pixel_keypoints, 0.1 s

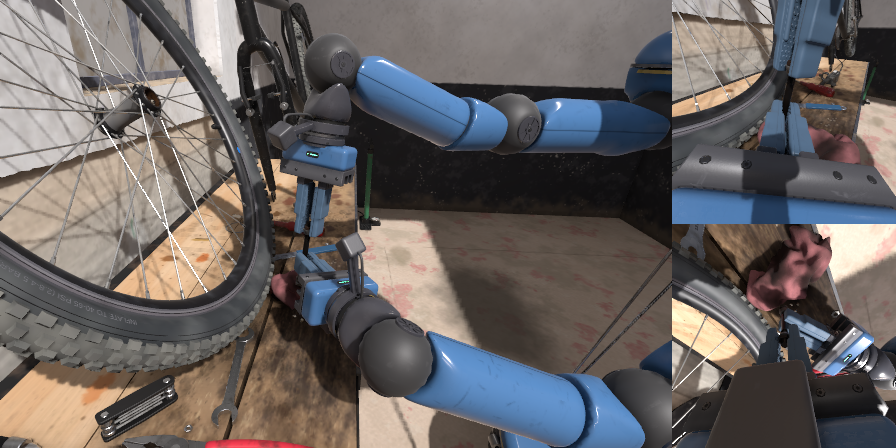R -40 2 555, -16 94 30, 92 25 -30, 14. L -45 60 564, -47 -34 81, 87 -1 50, 7. Camera 373, 3 -91 -41

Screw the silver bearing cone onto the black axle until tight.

R484379500467495507479505490 L508618501476557498463558505
